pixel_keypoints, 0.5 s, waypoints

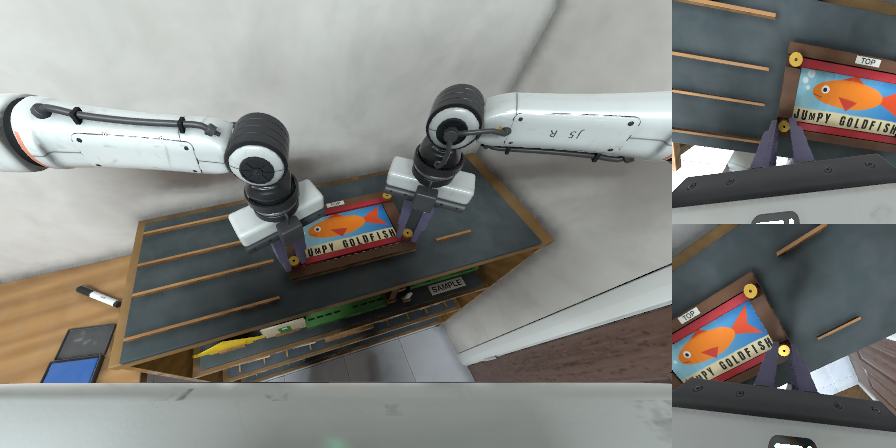R 151 17 527, 0 59 81, 94 28 -21, 19. L -82 69 488, 0 58 81, 83 -45 32, 20. Base. Head 0 54. Camera 486, 0 -58 -81

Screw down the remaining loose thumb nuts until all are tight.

R586452500569501511572521489 L446498500464558475451546525 B500500500 E499500
